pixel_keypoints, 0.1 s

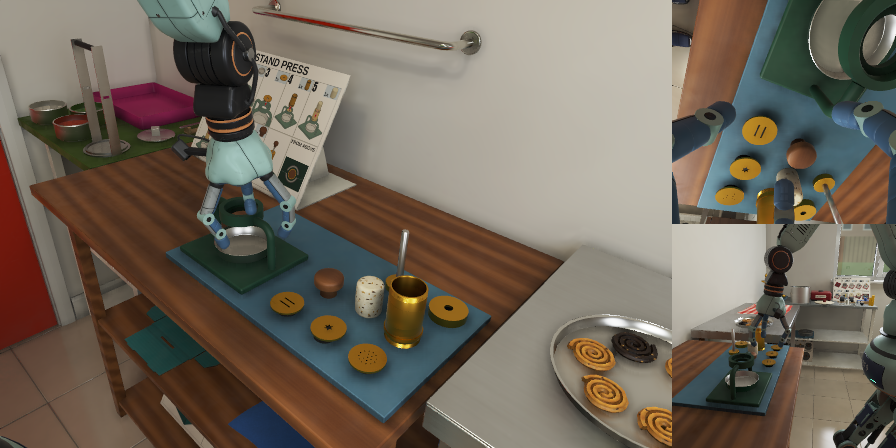R -124 1 737, 7 81 58, 75 -43 50, 82, tips 0 -49 147, 42 24 147, -42 25 146. Base. Camera 1312, 4 -87 -50

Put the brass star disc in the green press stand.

R430422478408556470467509482t500500500i500500500m500500500 B500500500
